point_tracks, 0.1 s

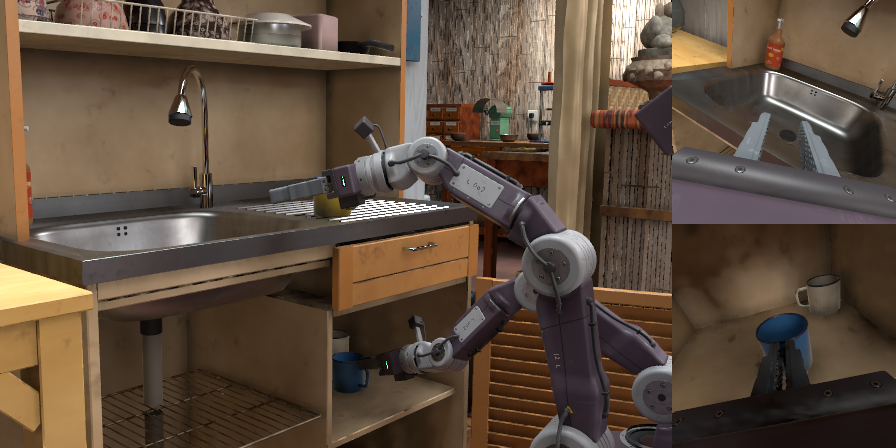R 70 332 1793, -65 21 73, 73 -9 67, 7. L -90 -50 1287, -92 19 33, 31 -13 94, 38. Camera 651, 1 -99 -14
0: (400.3, 358.8, 1.705)
1: (360.4, 363.7, 1.784)
2: (368.5, 361.3, 1.802)
10: (347.5, 178.9, 1.247)
11: (288.4, 192.1, 1.314)
12: (275.6, 195.2, 1.260)

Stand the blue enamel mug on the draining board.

0: (400.1, 359.1, 1.705)
1: (357.6, 364.9, 1.779)
2: (370.8, 360.9, 1.808)
10: (347.4, 178.9, 1.247)
11: (288.3, 192.2, 1.314)
12: (275.5, 195.3, 1.260)
